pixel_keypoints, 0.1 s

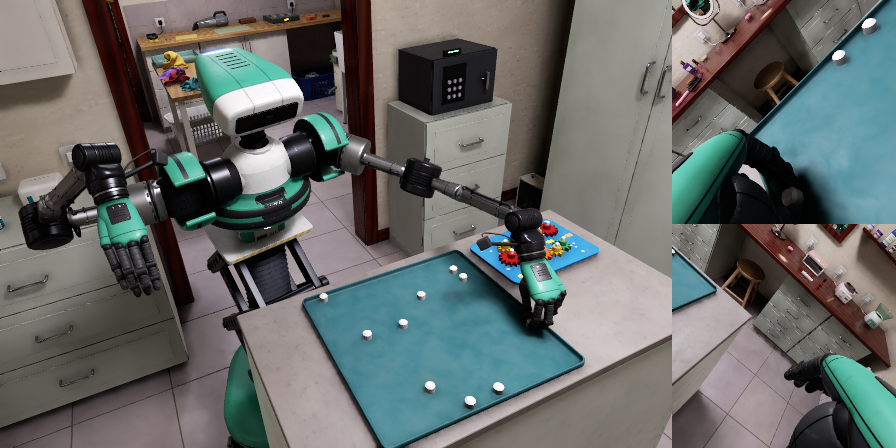R -354 84 901, 7 85 52, 50 43 -76, 96, tips 15 -12 123, 21 106 124, 4 106 125, -13 107 122, -28 104 102. L 434 212 1071, 8 85 52, -21 -49 84, 13, tips 15 -32 125, 24 -60 126, 7 -61 126, -10 -40 63, -21 -39 56. Base. Camera 1665, -7 -85 -52

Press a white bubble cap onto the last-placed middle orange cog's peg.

R292483500 L701575498691635493697643503t501492497i499505498m500504499r500500498l500500499 B500500500
